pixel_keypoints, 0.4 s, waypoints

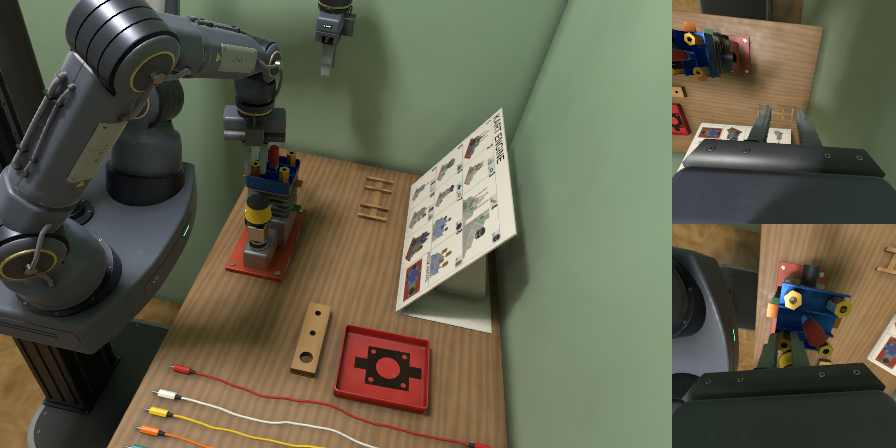R -158 -113 995, -10 73 68, 99 3 12, 17. L -16 -338 1086, -10 73 67, 18 -65 74, 36. Base. Camera 1623, 10 -73 -68

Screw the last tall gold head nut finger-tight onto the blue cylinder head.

R419333500406411499433413501 L497179500 B500500500
